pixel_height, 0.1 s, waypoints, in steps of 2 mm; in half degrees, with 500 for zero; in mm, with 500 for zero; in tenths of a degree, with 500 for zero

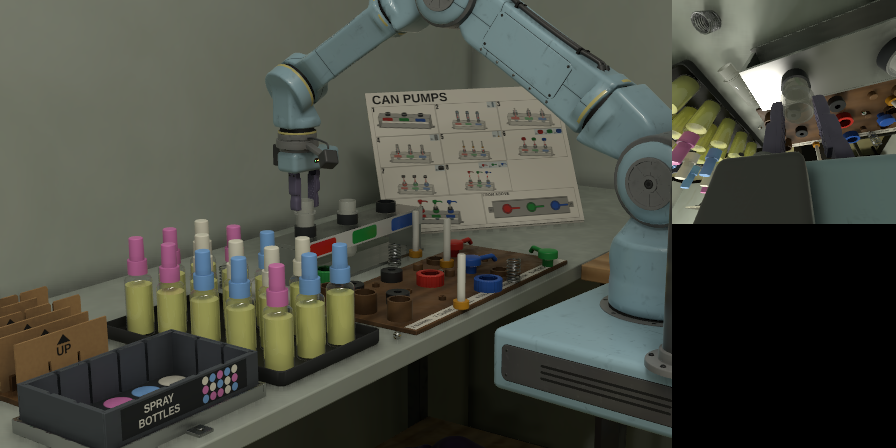R -68 377 1799, -1 100 0, 69 0 73, 29. Base. Camera 1298, 0 22 97, 100 2 0

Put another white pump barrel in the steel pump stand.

R298208455500500499496 B500500500
